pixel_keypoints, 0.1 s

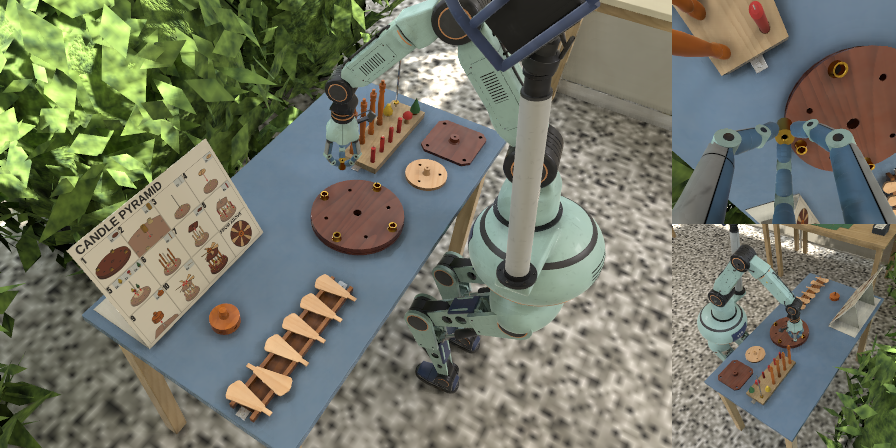R 17 -179 1574, 0 65 76, 1 76 -65, 16, tips 0 -15 146, 14 9 146, -13 8 146. Base. Camera 1186, 1 -65 -76

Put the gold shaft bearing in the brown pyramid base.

R512378478511424476512432482t500515493i481489489m519490489
